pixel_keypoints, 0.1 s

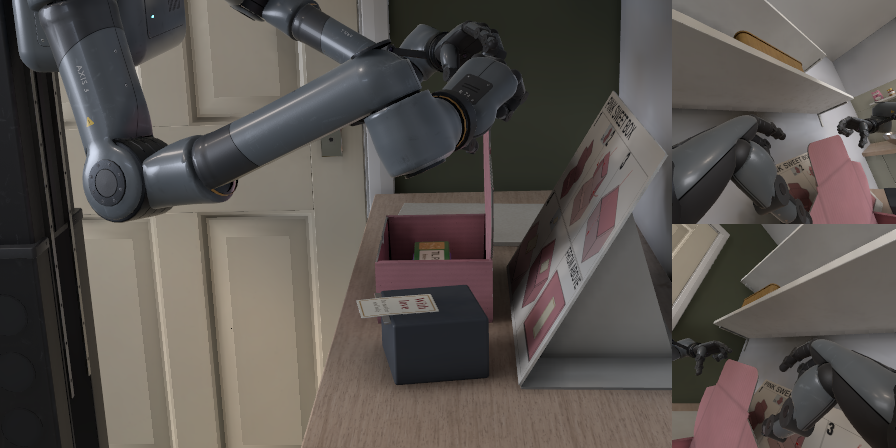R 180 -132 1238, 34 27 90, 51 -86 6, 46, tips 17 3 124, 27 88 125, 6 44 75, -13 40 67. L 212 -224 1568, 17 72 -67, -44 66 60, 71, tips 16 13 122, 29 -105 124, 6 -44 75, -13 -40 67. Base. Camera 506, -5 -96 -27

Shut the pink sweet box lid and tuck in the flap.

R628275505638367505663302504t500500500i500499500m500500500r500500500 L620207498625310496656245498t500495501i499504500m500500501r500500501 B500500500
